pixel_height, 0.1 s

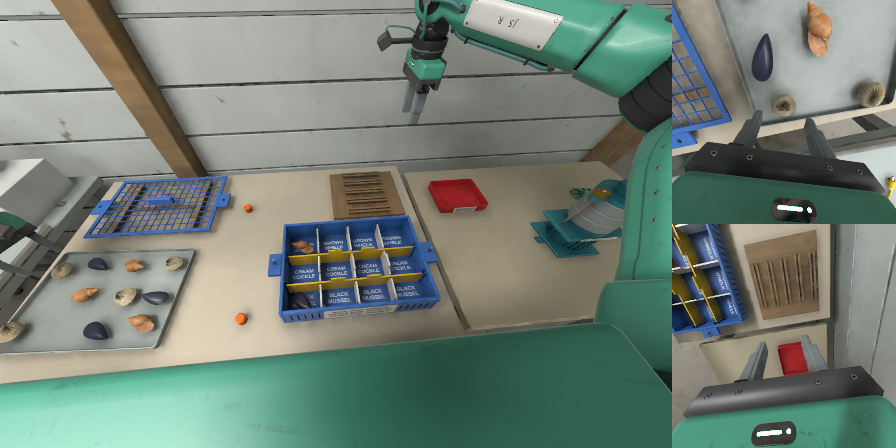R 188 274 570, 0 100 1, -10 -1 100, 50. L -742 498 273, 0 100 0, -34 0 -94, 62. Base. Camera 577, 0 79 61, 100 0 0

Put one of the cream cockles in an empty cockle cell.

R409112303 L043260069500500501500 B500500500
